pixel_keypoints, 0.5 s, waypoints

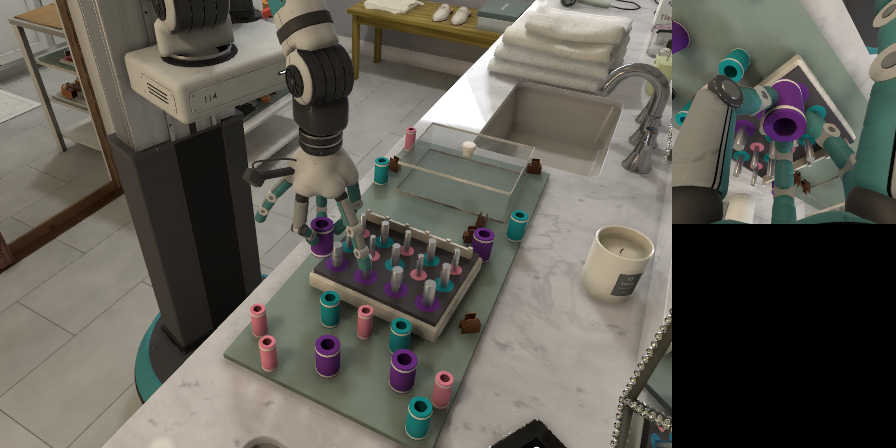R -21 9 828, -1 78 62, 57 -51 65, 30, tips 0 -22 146, 97 -31 141, 14 18 146, -14 19 146, -97 -31 141. Base. Camera 672, 0 -78 -62

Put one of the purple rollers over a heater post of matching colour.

R501393525495497530506481517t500514492i493502503m492490494r507489494l506502503 B500500500
